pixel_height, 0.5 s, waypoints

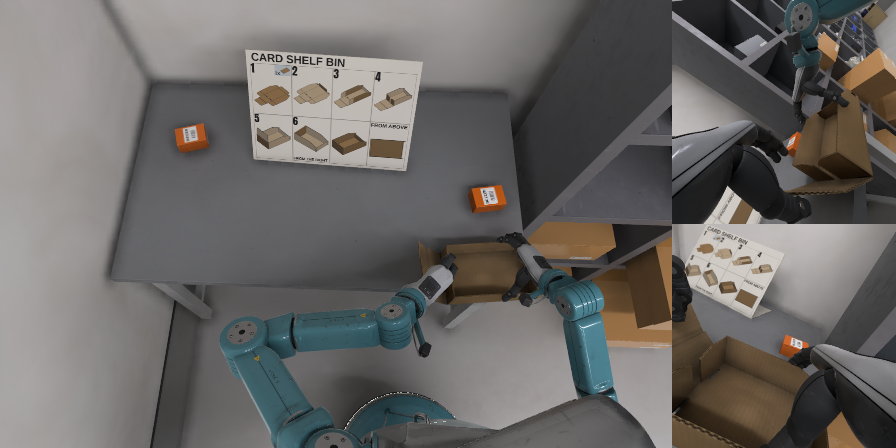R 392 1102 324, -35 93 5, 5 -4 100, 96, tips 17 -24 116, 22 116 117, 5 117 118. L 217 1046 287, 16 90 40, -69 39 -61, 64, tips 15 -7 124, 21 -86 126, 4 -86 125. Base. Camera 1167, 0 93 37, 100 1 0

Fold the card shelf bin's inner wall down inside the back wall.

R501269059499500500500t497520507i499477506m500486503 L460264148496531520498t500498500i500500500m500499500 B500500500
